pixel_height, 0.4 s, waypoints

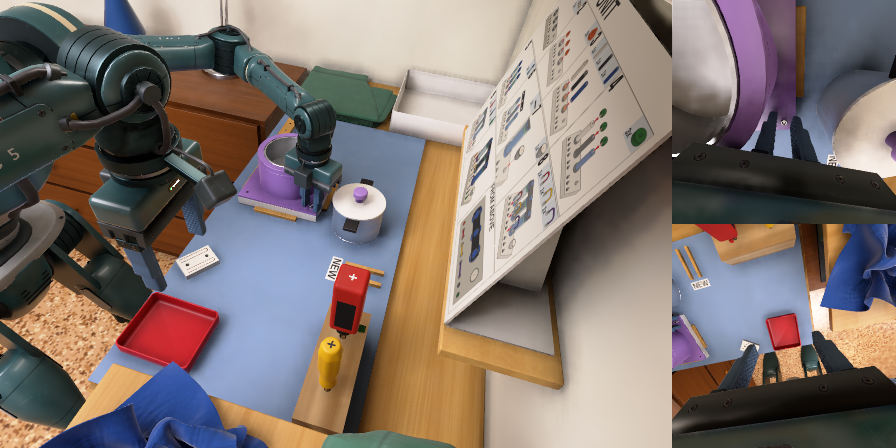R -157 364 301, 1 100 0, -28 1 -96, 76. L -12 602 649, -1 100 1, 85 1 -53, 20. Base. Camera 654, 5 71 70, 100 -7 0

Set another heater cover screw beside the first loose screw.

R175250291 L310202053500500500480
